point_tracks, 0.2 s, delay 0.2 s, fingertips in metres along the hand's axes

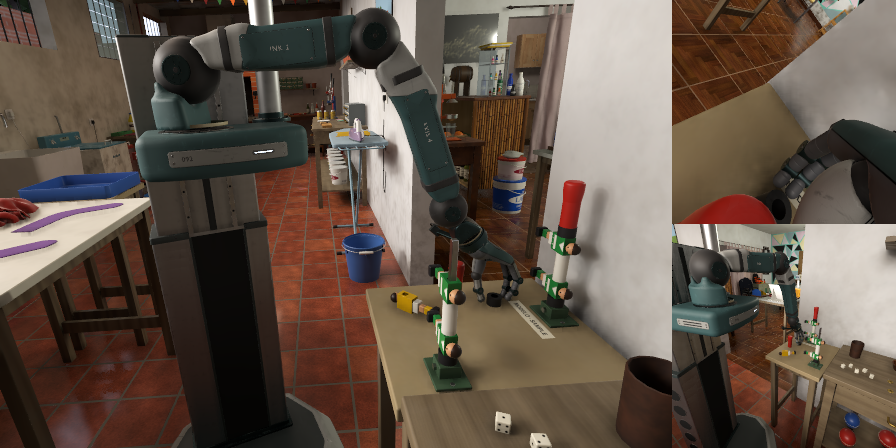R 354 158 852, 7 98 20, 98 -10 15, 42, tips 15 18 124, 21 75 126, 4 76 125. Base. Camera 467, -4 -94 -33
0: (493.2, 241.5, 0.828)
1: (479.6, 295.0, 0.847)
2: (505.1, 291.5, 0.856)
3 thumb: (0.015, 0.018, 0.124)
4 index: (0.021, 0.075, 0.126)
5 middle: (0.004, 0.076, 0.125)
base: (0.000, 0.000, 0.000)

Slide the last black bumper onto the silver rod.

0: (493.2, 242.5, 0.829)
1: (481.5, 295.6, 0.848)
2: (503.3, 292.6, 0.856)
3 thumb: (0.015, 0.023, 0.124)
4 index: (0.021, 0.069, 0.126)
5 middle: (0.004, 0.071, 0.125)
